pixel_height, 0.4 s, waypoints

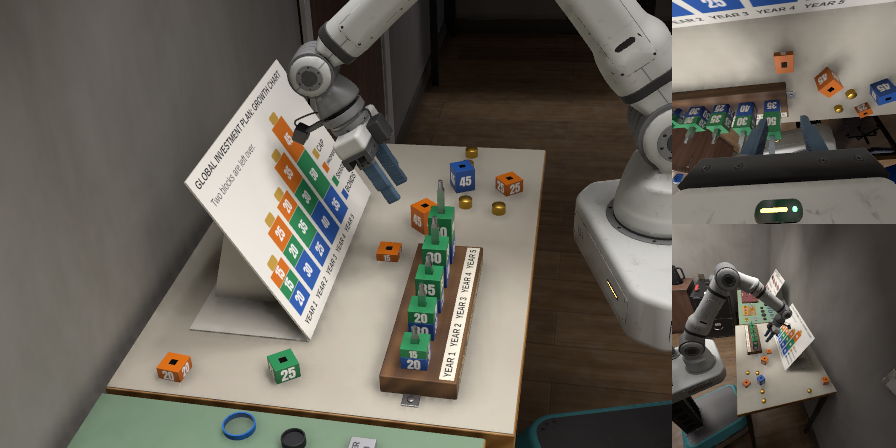R 31 721 1223, 49 86 -13, 25 1 97, 46. Base. Camera 861, -5 54 84, 100 8 0

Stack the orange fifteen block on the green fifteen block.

R386228053500500501500 B500500500
